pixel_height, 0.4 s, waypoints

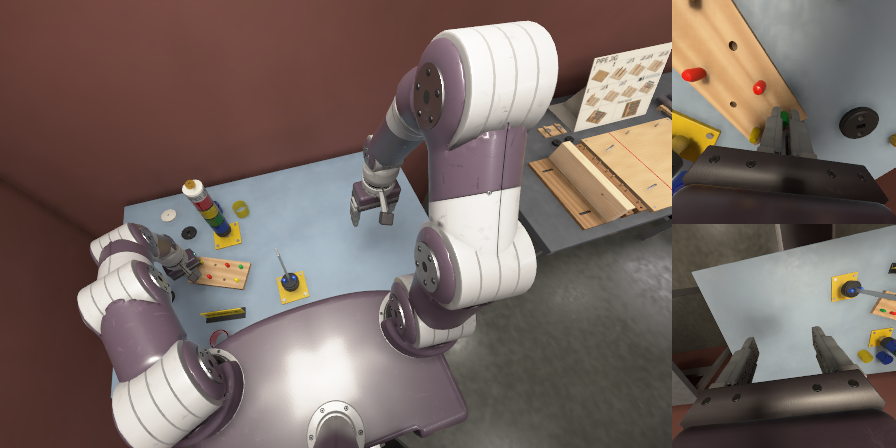R 88 602 367, 0 100 0, -95 0 -30, 76. L -499 958 339, 0 100 0, -78 0 -63, 12. Base. Camera 995, 0 87 49, 100 0 0

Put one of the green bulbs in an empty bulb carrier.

R370215392500499500500 L192273046500501499488 B500499499
